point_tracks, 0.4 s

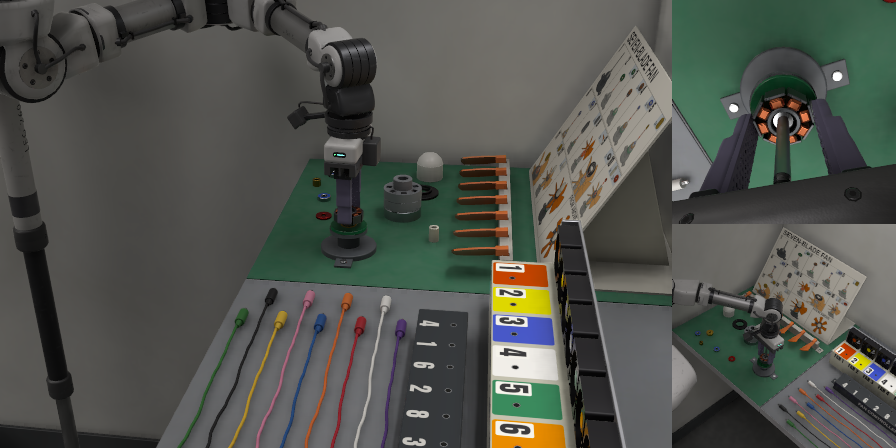R 20 -24 1358, 1 91 42, 25 -41 88, 44. Base. Camera 1437, -1 -91 -42
0: (347.8, 132.1, 1.308)
1: (342.9, 215.9, 1.330)
2: (352.9, 199.3, 1.387)
base: (0.000, 0.000, 0.000)

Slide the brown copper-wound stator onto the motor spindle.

0: (347.7, 137.3, 1.312)
1: (344.2, 219.5, 1.339)
2: (352.6, 205.1, 1.386)
